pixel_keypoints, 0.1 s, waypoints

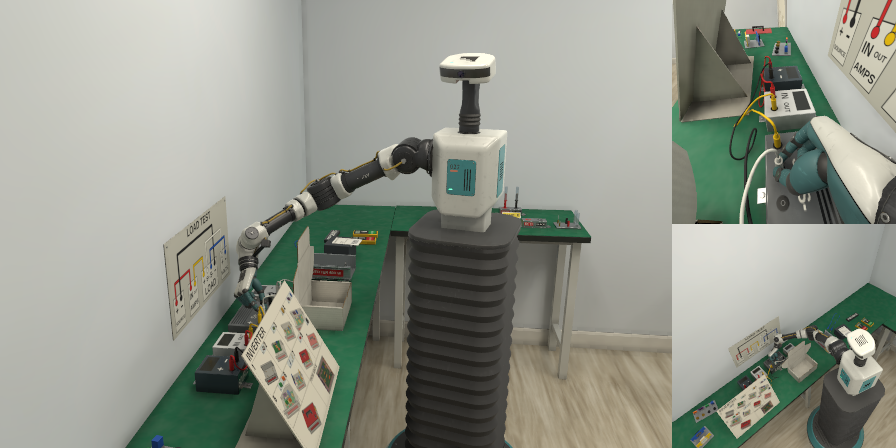R -234 268 1959, 53 85 0, -54 34 -77, 0, tips 14 36 124, 16 57 125, 7 45 62, -10 43 56, -21 42 51. Base. Camera 920, -1 -96 -30

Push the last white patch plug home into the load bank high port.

R405578501429624503423629499t502518494i503481492r500499500l499500499 B500500500
